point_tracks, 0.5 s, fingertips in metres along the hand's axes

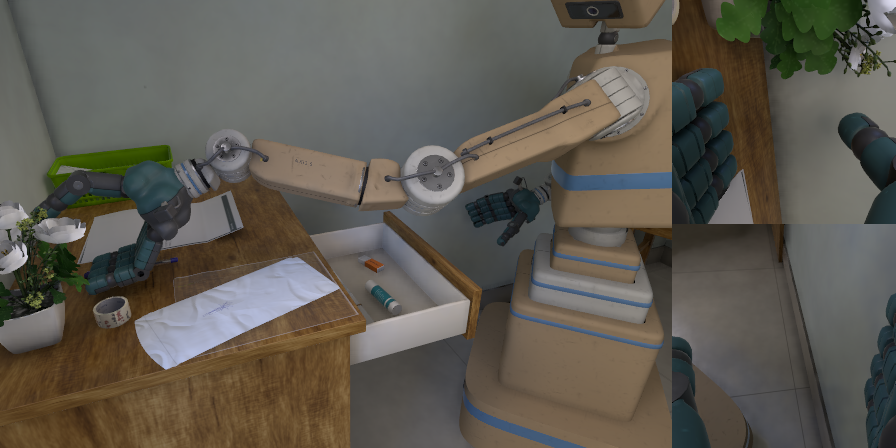R 524 7 1475, -84 53 9, -20 -46 86, 156, tips 0 -96 181, 43 93 184, 14 93 184, -14 93 184, -43 93 184. L -395 27 664, -84 52 -16, -40 -79 -47, 95, tips 0 62 180, 43 -59 183, 14 -59 183, -14 -59 183, -43 -59 183. Camera 1137, -2 -90 -44
0: (518.9, 206.3, 1.464)
1: (501.9, 237.6, 1.399)
2: (475.6, 213.6, 1.551)
3 thumb: (0.000, -0.096, 0.181)
4 index: (0.043, 0.093, 0.184)
5 middle: (0.014, 0.093, 0.184)
6 ring: (-0.014, 0.093, 0.184)
7 little: (-0.043, 0.093, 0.184)
10: (149.8, 200.9, 0.683)
11: (52.9, 210.6, 0.637)
12: (103.1, 267.9, 0.691)
13 thumb: (0.000, 0.062, 0.180)
14 index: (0.043, -0.059, 0.183)
15 middle: (0.014, -0.059, 0.183)
16 ring: (-0.014, -0.059, 0.183)
17 little: (-0.043, -0.059, 0.183)

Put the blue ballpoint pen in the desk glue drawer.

0: (518.9, 206.4, 1.465)
1: (501.9, 237.6, 1.399)
2: (475.6, 213.6, 1.551)
10: (149.6, 208.0, 0.688)
11: (53.1, 217.4, 0.641)
12: (102.9, 274.6, 0.695)
14 index: (0.043, -0.058, 0.183)
15 middle: (0.014, -0.058, 0.183)
16 ring: (-0.014, -0.058, 0.183)
